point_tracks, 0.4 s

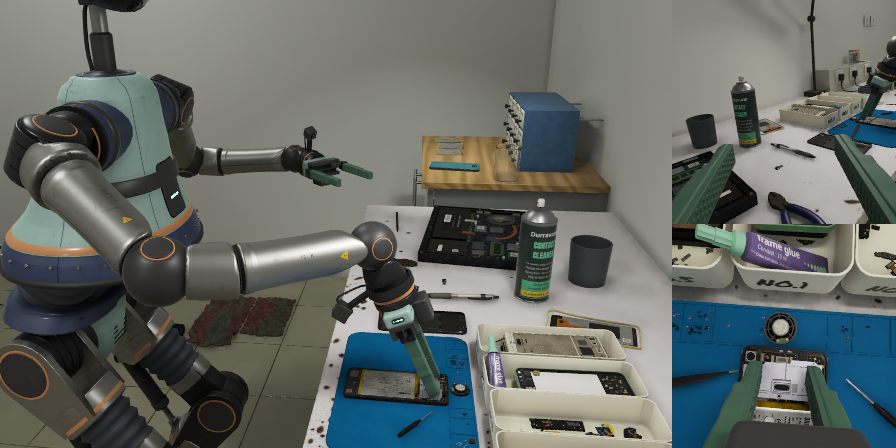R 142 229 933, 40 87 28, -15 36 -92, 34. L 37 -103 1422, 61 27 -75, -79 22 -57, 80. Camera 563, -1 -94 -35
0: (400.6, 309.8, 0.900)
1: (430.9, 366.9, 0.958)
2: (430.7, 388.4, 0.908)
10: (319.9, 166.4, 1.511)
11: (333.6, 181.3, 1.393)
12: (368.1, 173.4, 1.450)

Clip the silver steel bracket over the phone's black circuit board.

0: (399.4, 319.8, 0.906)
1: (428.5, 375.8, 0.966)
2: (428.2, 397.7, 0.916)
10: (320.3, 166.7, 1.511)
11: (334.1, 181.6, 1.393)
12: (368.6, 173.8, 1.450)
